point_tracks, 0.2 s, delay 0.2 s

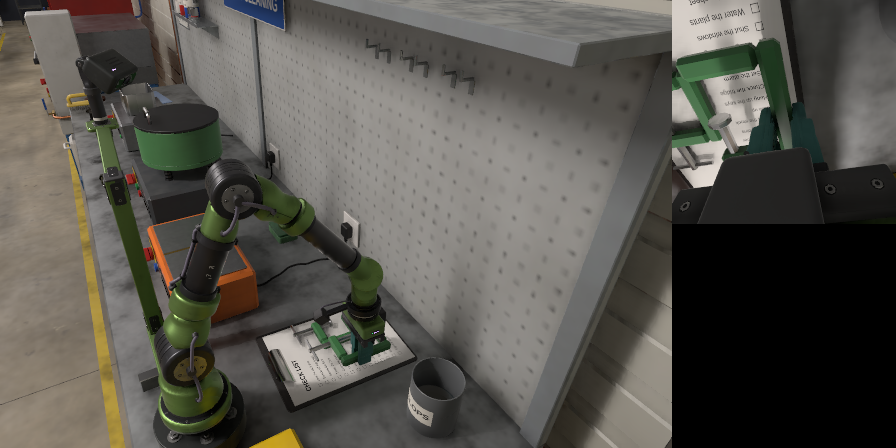R 54 277 975, 0 84 54, 44 48 -76, 18. Camera 826, 1 -84 -54
0: (362.3, 311.0, 0.911)
1: (356.2, 346.5, 0.989)
2: (364.7, 358.8, 0.961)

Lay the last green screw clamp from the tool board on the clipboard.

0: (362.8, 314.1, 0.913)
1: (358.1, 351.6, 0.986)
2: (362.6, 358.2, 0.971)
